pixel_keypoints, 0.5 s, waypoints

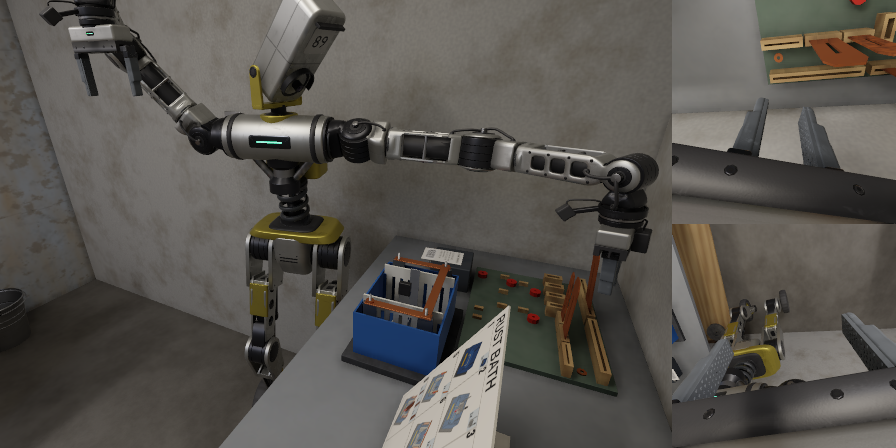R -477 -288 785, 2 92 39, -96 -10 27, 110. L 508 110 683, 8 94 34, 69 -30 66, 32. Base. Camera 601, -2 -92 -39

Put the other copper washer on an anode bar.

R278298562 L759606570751673566748694566 B500500500
